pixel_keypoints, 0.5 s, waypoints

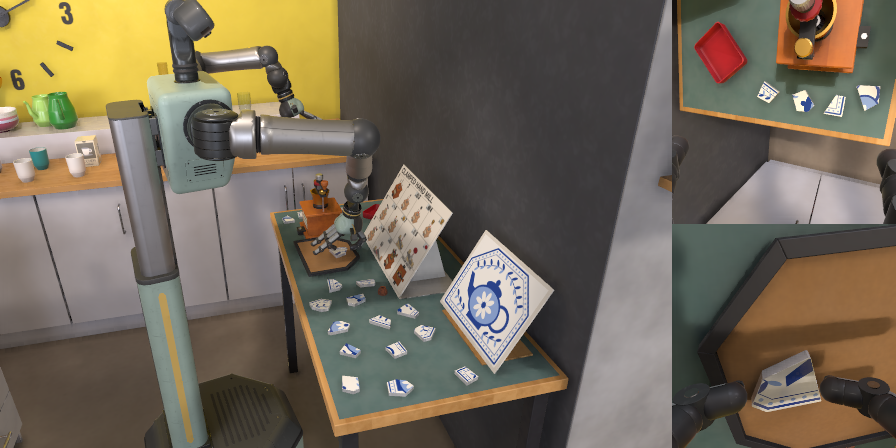R 23 85 1798, -17 80 58, -96 0 -29, 45, tips 0 -32 129, 23 100 132, 0 30 131, -23 98 133. L -123 -325 2001, 37 87 33, -91 41 -5, 126, tips 0 76 145, 23 -103 129, 0 -74 147, -23 -103 129. Base. Camera 903, -3 -90 -44

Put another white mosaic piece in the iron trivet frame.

R515497495516535503498541490t500500500i500504496m500500500r500504496 L454324500449381500484357500t500500500i500500500r500500500 B500500500
